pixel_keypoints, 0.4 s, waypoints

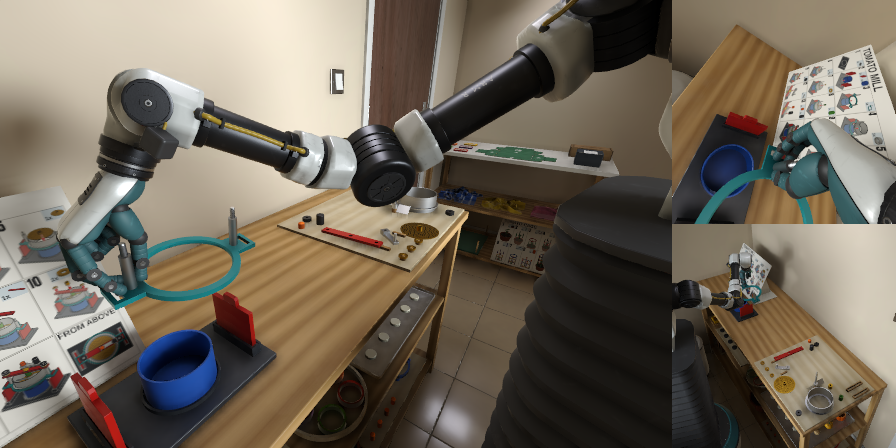R -274 70 422, 12 85 52, -76 42 -50, 10, tips 15 34 125, 25 60 127, 6 58 123, -10 43 56, -22 41 51. Base. Camera 425, 2 -91 -41

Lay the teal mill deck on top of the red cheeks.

R247454511302569503286581515t504514496i497486495m500500500r500500500l501499500 B501502507
